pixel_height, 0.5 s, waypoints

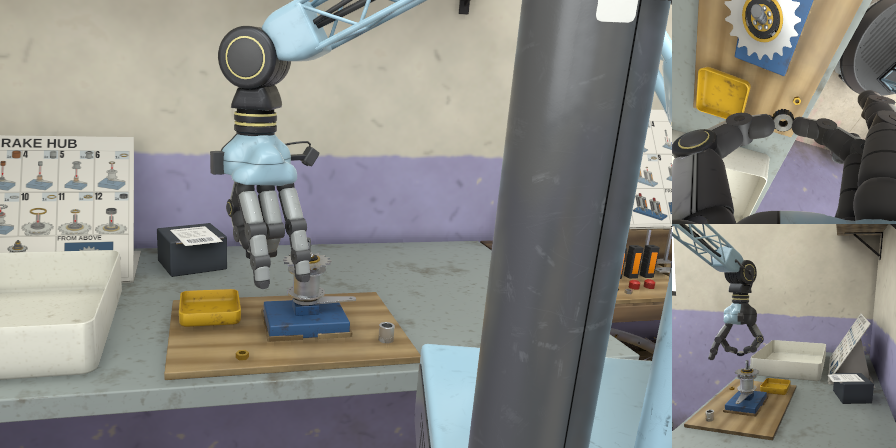R -107 289 853, 1 100 0, 50 -1 -86, 18, tips 0 -23 158, 30 95 176, 0 19 160, -30 94 176. Camera 453, 1 27 96, 100 -4 0

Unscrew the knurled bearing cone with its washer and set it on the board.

R209312086500535501485t500507496i500500500m500490495r500501500
